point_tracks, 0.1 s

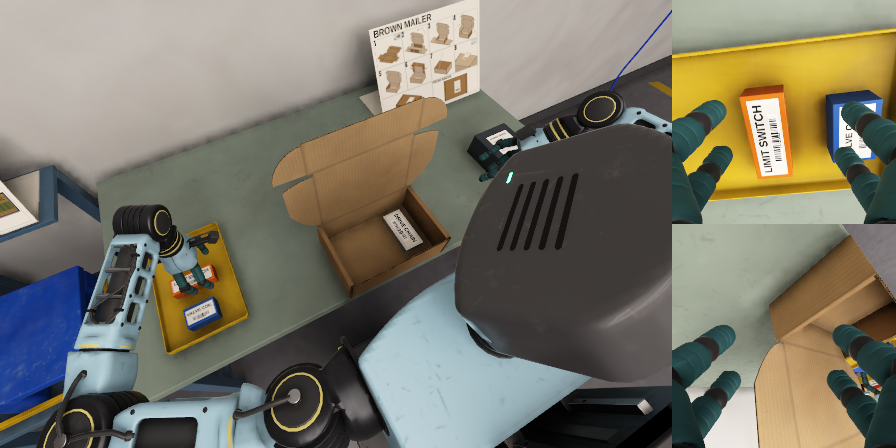R 368 -126 720, -59 39 71, -30 70 -64, 64, tips 19 -40 131, 19 40 131, -19 40 131, -19 -41 131. L -326 109 715, 5 50 86, 34 81 -48, 76, tips 18 46 131, 19 -47 131, -19 -47 131, -19 46 131. Base. Camera 1561, -3 -50 -87
0: (542.5, 141.2, 0.635)
1: (488.1, 160.4, 0.747)
2: (489.1, 181.3, 0.692)
3: (0.019, -0.040, 0.131)
4: (0.019, 0.040, 0.131)
5: (-0.019, 0.040, 0.131)
6: (-0.019, -0.041, 0.131)
10: (172.4, 247.1, 0.611)
11: (200.7, 287.3, 0.692)
12: (196.0, 251.5, 0.738)
13: (0.018, 0.046, 0.131)
14: (0.019, -0.047, 0.131)
15: (-0.019, -0.047, 0.131)
16: (-0.019, 0.046, 0.131)
base: (0.000, 0.000, 0.000)

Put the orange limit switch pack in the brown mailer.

0: (542.3, 141.1, 0.635)
1: (487.9, 160.4, 0.747)
2: (488.9, 181.2, 0.693)
4: (0.019, 0.041, 0.131)
10: (156.1, 249.1, 0.621)
11: (188.0, 287.5, 0.703)
12: (179.0, 254.2, 0.747)
14: (0.019, -0.046, 0.131)
15: (-0.019, -0.046, 0.131)
16: (-0.019, 0.047, 0.132)
